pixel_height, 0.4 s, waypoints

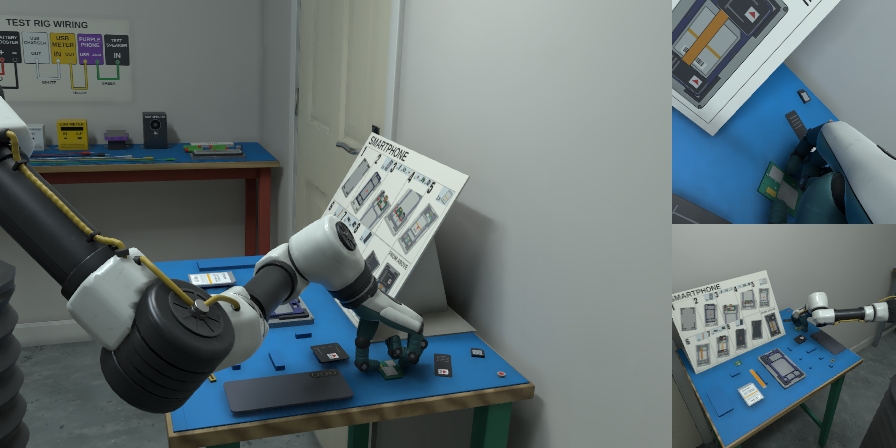R 98 482 880, 4 99 -10, 95 0 32, 17, tips 17 24 107, 17 68 108, 6 44 70, -10 40 62, -21 40 56. Base. Camera 480, 1 28 96, 100 -4 0

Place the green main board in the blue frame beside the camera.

R390369002500500500485t500506498i501492497m500500495r500501495l500500497 B500500500
